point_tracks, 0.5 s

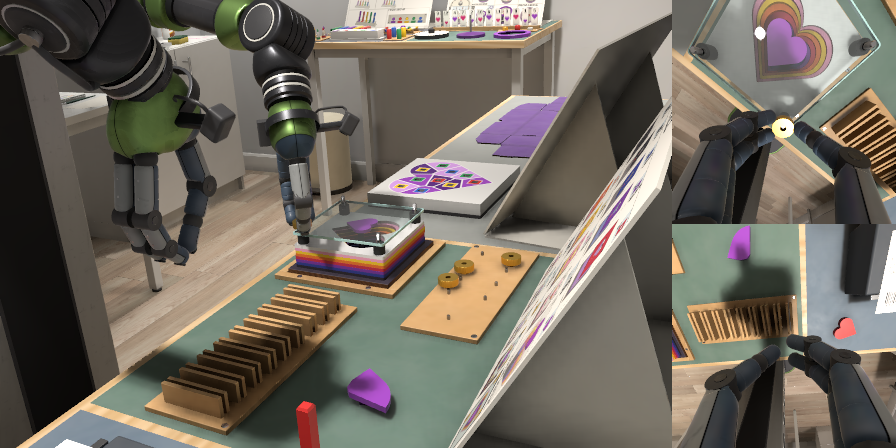R -142 16 669, 9 93 36, -49 35 -80, 7, tips 0 -13 145, 12 11 146, -12 11 146. L -44 -9 967, 8 92 38, 16 37 -92, 19, tips 0 19 145, 12 -17 146, -12 -17 147. Base. Camera 414, -8 -93 -36
0: (152.7, 108.7, 0.626)
1: (185.9, 235.6, 0.680)
2: (166.2, 246.7, 0.658)
3: (0.000, -0.013, 0.145)
4: (0.012, 0.011, 0.146)
5: (-0.012, 0.011, 0.146)
10: (290.8, 125.8, 0.921)
11: (302.3, 221.6, 0.949)
12: (298.8, 210.7, 0.985)
13: (0.000, 0.019, 0.145)
14: (0.012, -0.017, 0.146)
15: (-0.012, -0.017, 0.147)
base: (0.000, 0.000, 0.000)

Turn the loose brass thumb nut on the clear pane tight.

0: (153.0, 108.8, 0.626)
1: (186.2, 235.7, 0.679)
2: (166.4, 246.9, 0.658)
3: (0.000, -0.012, 0.145)
4: (0.012, 0.010, 0.146)
5: (-0.012, 0.010, 0.146)
10: (286.4, 125.6, 0.921)
11: (291.8, 218.3, 0.961)
12: (304.9, 213.7, 0.971)
13: (0.000, 0.004, 0.139)
14: (0.012, -0.005, 0.141)
15: (-0.012, -0.005, 0.142)
